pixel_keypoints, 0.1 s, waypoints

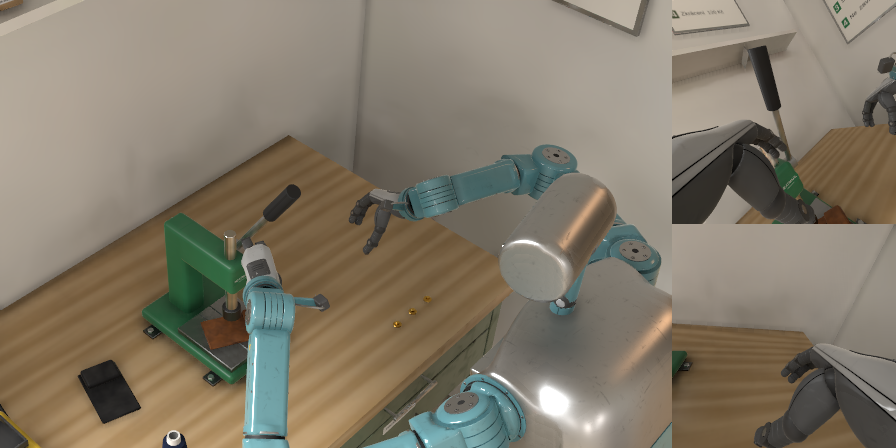R 52 18 2092, -50 72 48, -25 -65 72, 75, tips 15 2 124, 21 92 126, 4 92 125. L -124 92 1825, -1 27 96, 34 91 -26, 80, tips 15 1 124, 21 -95 126, 4 -94 126. Camera 1541, 5 -75 -66

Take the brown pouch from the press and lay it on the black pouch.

R558444500533531502521488500t500499500i500501500m500500500 L460565556456649538440584548t500500501i500500500m500500500
